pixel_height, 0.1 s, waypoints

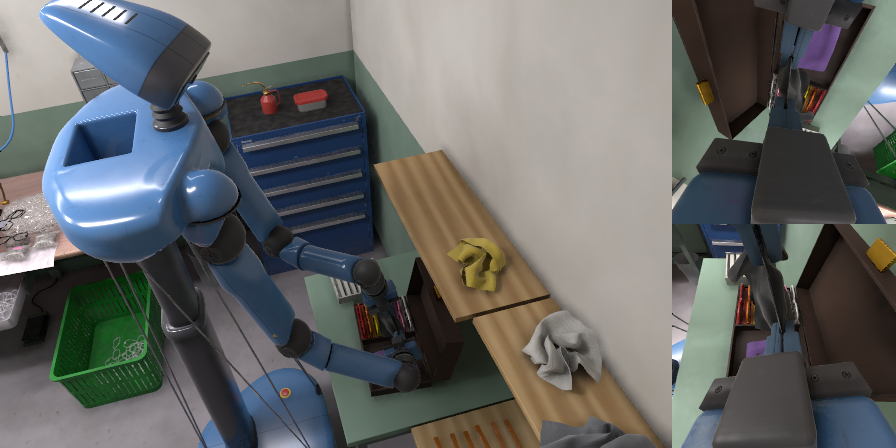R 75 1292 936, 1 43 90, 95 -28 12, 6. L 46 1205 971, 25 95 18, -95 28 -12, 3. Base. Camera 1463, -6 66 75, 100 9 0

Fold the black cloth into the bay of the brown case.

R399335171500500500496 L388309257500500500497 B500500500
